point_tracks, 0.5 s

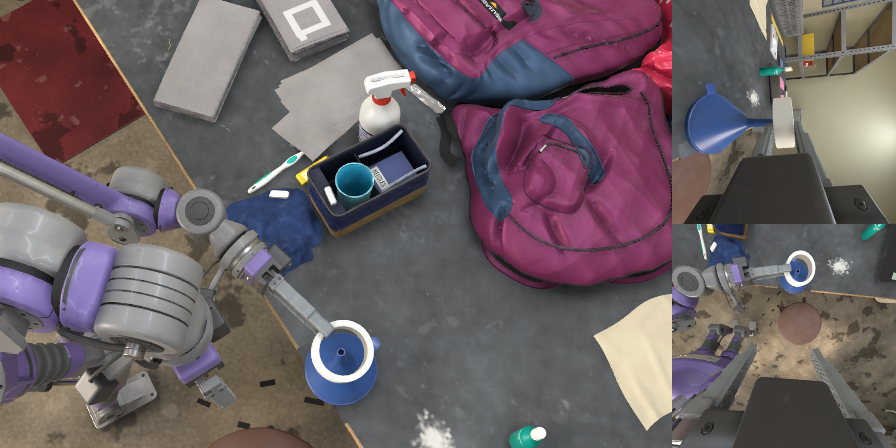R -141 150 759, 1 38 92, 55 77 -32, 80. L -19 149 998, 73 67 -9, 13 -27 -96, 28. Camera 1925, -1 -38 -92
0: (181.1, 335.2, 0.649)
1: (182.0, 323.8, 0.776)
2: (227.3, 401.1, 0.743)
10: (260.7, 270.6, 1.008)
11: (323.9, 326.0, 0.975)
12: (320.1, 330.1, 1.021)

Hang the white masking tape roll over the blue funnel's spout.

0: (181.0, 335.2, 0.649)
1: (182.0, 323.7, 0.776)
2: (227.2, 401.0, 0.743)
10: (265.8, 285.4, 1.075)
11: (324.1, 338.7, 1.054)
12: (322.6, 340.2, 1.073)
